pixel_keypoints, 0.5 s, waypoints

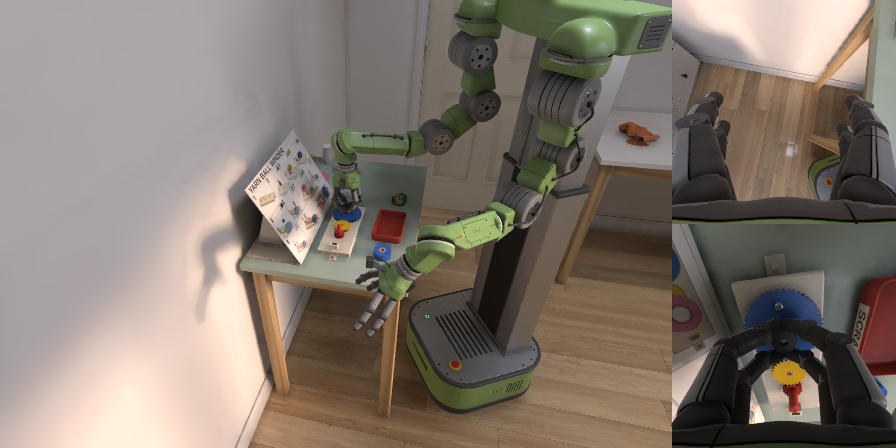R 40 -62 1489, 4 80 60, 94 18 -30, 0, tips 19 -6 144, 18 6 144, -18 6 144, -18 -6 144. L 70 199 1029, -57 63 53, 8 -60 80, 126, tips 18 74 147, 18 -74 147, -18 -74 147, -18 74 147. Base. Camera 902, -3 -80 -60

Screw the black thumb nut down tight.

R509428500509470503511474496t499510495i500485493m500483491r500516492 L559579500528588500526654500t500500500i500500500m500500500r500500500 B500500500
